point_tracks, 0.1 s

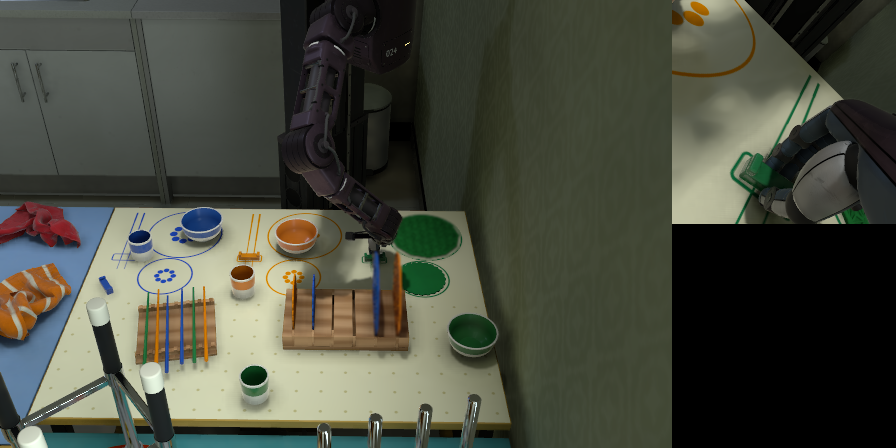R 95 77 1813, -1 79 61, 1 -61 79, 11, tips 12 27 104, 20 50 106, 5 51 105, -9 36 47, -18 35 42. Base. Camera 1177, 1 -79 -61
0: (375.8, 215.4, 1.739)
1: (373.8, 258.3, 1.800)
2: (373.4, 250.2, 1.825)
3: (0.012, 0.027, 0.104)
4: (0.020, 0.050, 0.106)
5: (0.005, 0.051, 0.105)
6: (-0.009, 0.036, 0.047)
7: (-0.018, 0.035, 0.042)
base: (0.000, 0.000, 0.000)

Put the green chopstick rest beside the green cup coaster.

0: (375.8, 215.4, 1.739)
1: (373.8, 256.8, 1.804)
2: (373.5, 251.6, 1.820)
3: (0.013, 0.031, 0.103)
4: (0.019, 0.046, 0.105)
5: (0.005, 0.048, 0.104)
6: (-0.009, 0.036, 0.046)
